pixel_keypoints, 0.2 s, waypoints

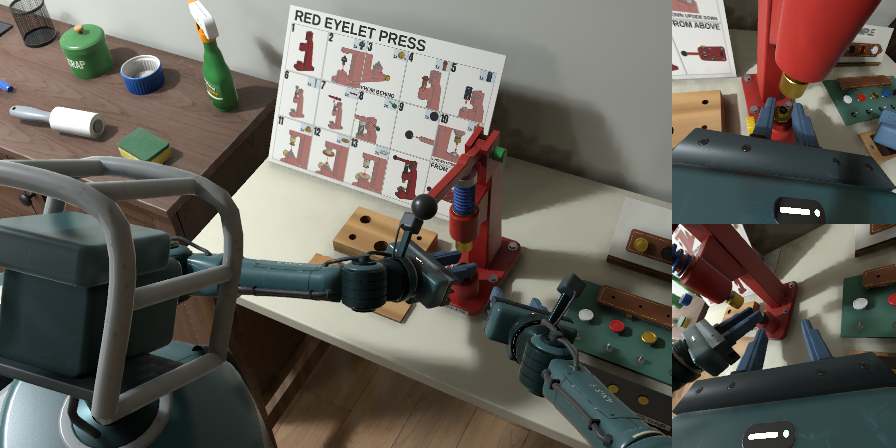R 259 112 1201, 2 -28 96, 96 28 6, 48. L 194 62 1298, 75 -11 65, 60 53 -60, 24. Base. Camera 1877, -10 -69 -72

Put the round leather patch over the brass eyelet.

R694664500655604500699624500 L559578492622572493602548493 B500500500
